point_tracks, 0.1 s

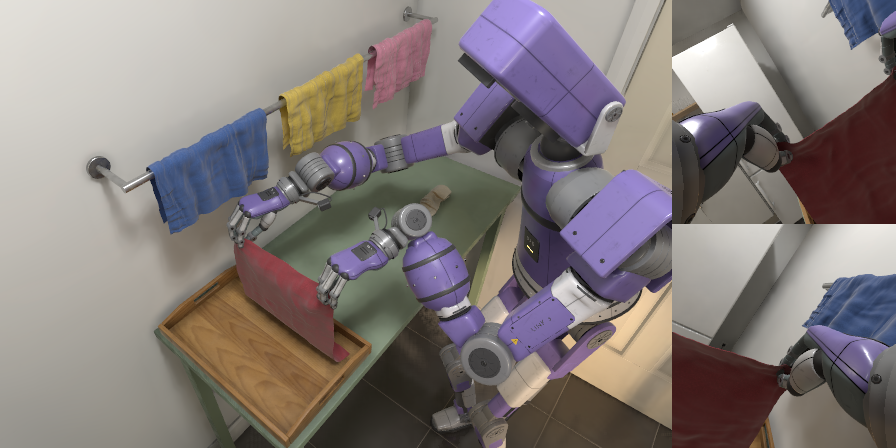R -205 40 1022, -46 82 35, -72 -12 -68, 0, tips 14 44 122, 21 54 125, 4 57 124, -12 51 120. L -20 141 906, -47 81 35, 65 5 76, 0, tips 16 -42 123, 22 -53 125, 4 -52 124, -12 -46 121. Base. Camera 972, -2 -74 -68
0: (264.8, 195.5, 0.981)
1: (246.8, 241.2, 1.029)
2: (239.1, 240.4, 1.016)
3: (0.014, 0.044, 0.122)
4: (0.021, 0.054, 0.125)
5: (0.004, 0.057, 0.124)
6: (-0.012, 0.051, 0.120)
10: (354.5, 246.1, 0.864)
11: (328.3, 294.0, 0.913)
12: (321.5, 294.7, 0.898)
13: (0.016, -0.042, 0.123)
14: (0.022, -0.053, 0.125)
15: (0.004, -0.052, 0.124)
16: (-0.012, -0.046, 0.121)
base: (0.000, 0.000, 0.000)

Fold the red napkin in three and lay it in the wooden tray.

0: (260.5, 201.7, 0.979)
1: (244.1, 247.1, 1.030)
2: (236.3, 246.6, 1.017)
3: (0.016, 0.052, 0.119)
4: (0.020, 0.047, 0.122)
10: (349.2, 253.1, 0.862)
11: (324.7, 300.5, 0.914)
12: (317.6, 301.6, 0.899)
13: (0.016, -0.052, 0.119)
14: (0.020, -0.044, 0.122)
15: (0.004, -0.050, 0.124)
